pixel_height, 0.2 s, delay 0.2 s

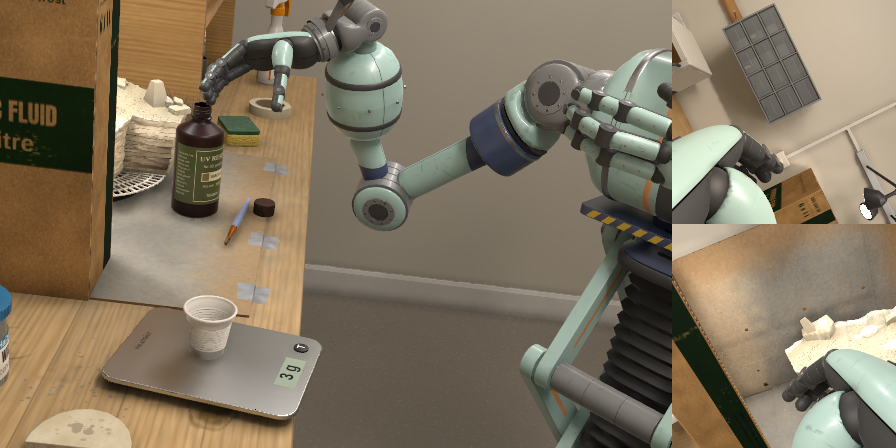R -83 361 1250, -28 60 -75, -94 0 34, 92, tips 15 -7 125, 21 100 125, 4 100 125, -12 100 122. L 291 192 815, -54 -17 82, 84 -4 55, 96, tips 15 12 123, 21 -106 124, 4 -106 125, -13 -107 122. Camera 589, 5 39 92, 99 -13 0

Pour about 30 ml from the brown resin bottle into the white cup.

R248077227497518501501t500500500i500500500m500500500r500500500 L626097397500500500500
